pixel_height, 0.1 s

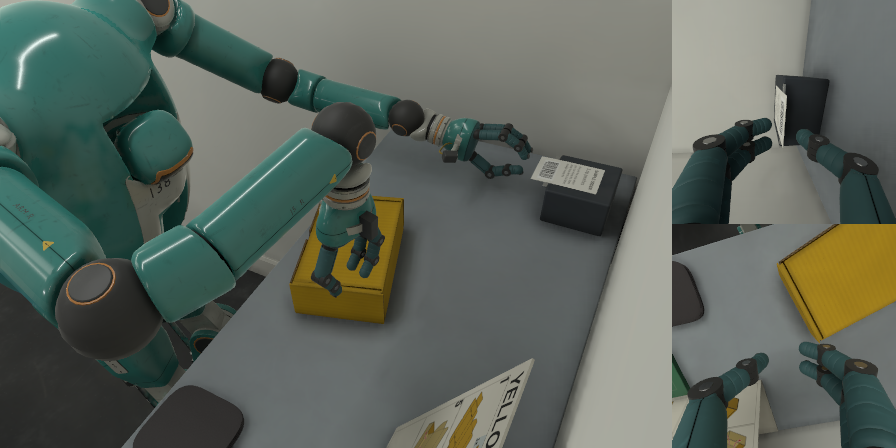R -33 594 552, -5 100 2, 65 2 76, 33, tips 0 -26 146, 12 24 146, -12 24 146. L 292 677 902, 87 18 -47, -16 98 7, 26, tips 0 22 145, 12 -21 146, -12 -20 146. Base. Camera 759, -6 67 74, 100 8 0

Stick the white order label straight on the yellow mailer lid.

R347275165500500500501t500500500i500500500m500500500 L528163077499502497488t500490497i500508498m500509497 B500500500
